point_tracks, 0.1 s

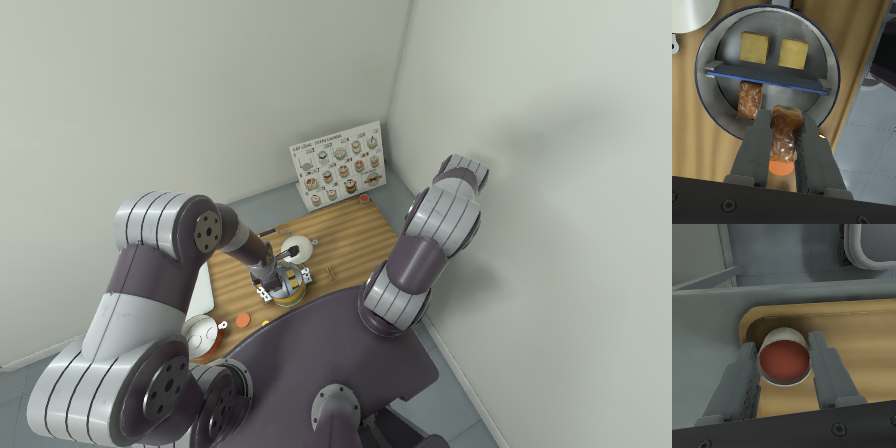R 279 145 916, 0 54 84, -85 45 -28, 43. L -193 190 740, -1 54 84, 41 77 -49, 24. Base. Camera 887, 0 -53 -85
0: (413.8, 245.7, 0.815)
1: (411.2, 255.6, 0.925)
2: (399.1, 263.3, 0.907)
10: (265.6, 268.2, 0.639)
11: (276.8, 288.3, 0.729)
12: (272.9, 276.0, 0.751)
base: (0.000, 0.000, 0.000)

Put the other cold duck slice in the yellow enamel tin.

0: (413.9, 245.7, 0.815)
1: (410.9, 255.8, 0.924)
2: (399.5, 263.1, 0.907)
10: (266.3, 269.9, 0.646)
11: (277.5, 289.3, 0.738)
12: (273.7, 277.3, 0.759)
